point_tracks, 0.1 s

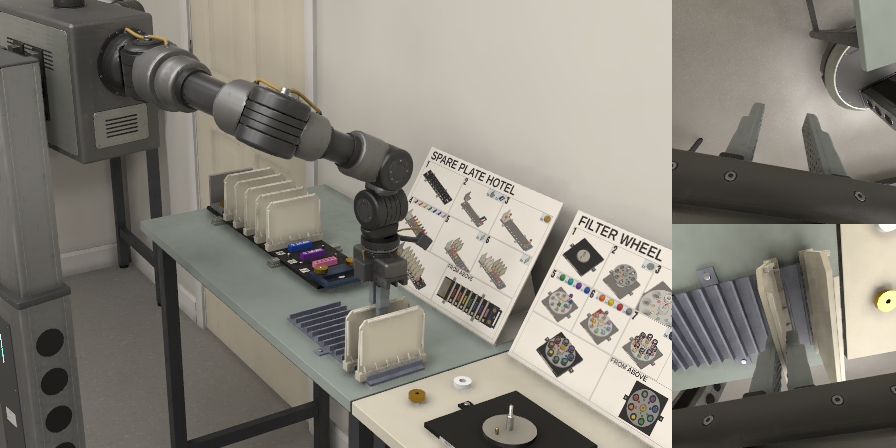R 78 162 1876, 0 93 37, 52 31 -80, 7. L -529 -253 2667, 0 93 37, -3 37 -93, 40. Base. Camera 947, 0 -93 -37
0: (379.0, 251.4, 1.832)
1: (373.8, 309.0, 1.887)
2: (382.0, 314.8, 1.865)
10: (127.8, 80.2, 2.623)
11: (128.7, 128.9, 2.639)
12: (133.6, 122.4, 2.695)
base: (0.000, 0.000, 0.000)

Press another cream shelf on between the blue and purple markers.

0: (379.0, 251.5, 1.832)
1: (374.9, 309.9, 1.884)
2: (380.9, 314.1, 1.868)
10: (127.9, 80.3, 2.623)
11: (128.7, 128.9, 2.639)
12: (133.7, 122.4, 2.695)
